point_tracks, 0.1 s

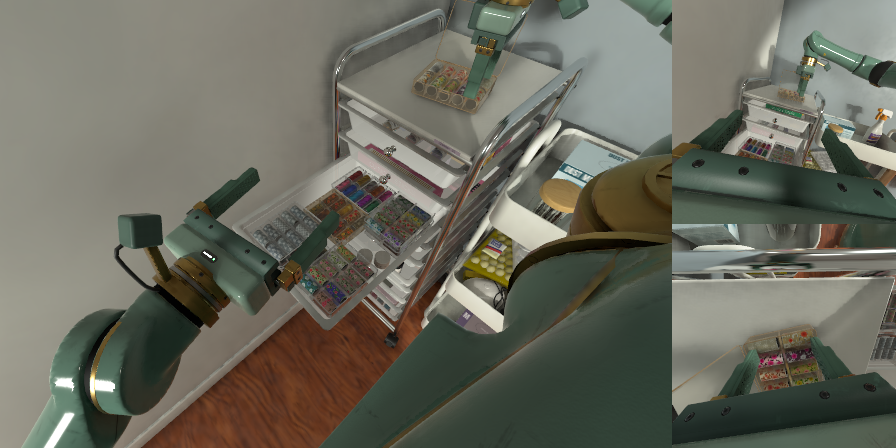R 254 -254 544, 0 60 80, -57 66 -50, 72. L -56 -27 356, 57 -67 48, 82 45 -35, 110. Camera 1231, 0 -60 -80
0: (509.1, -1.6, 0.448)
1: (487.1, 68.4, 0.566)
2: (469.4, 90.5, 0.521)
10: (206.1, 277.7, 0.298)
11: (332.2, 225.2, 0.333)
12: (245.6, 176.9, 0.378)

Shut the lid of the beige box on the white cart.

0: (504.5, 1.0, 0.449)
1: (479.7, 69.2, 0.569)
2: (470.3, 93.9, 0.519)
10: (206.4, 277.4, 0.298)
11: (332.5, 225.0, 0.333)
12: (245.9, 176.7, 0.378)
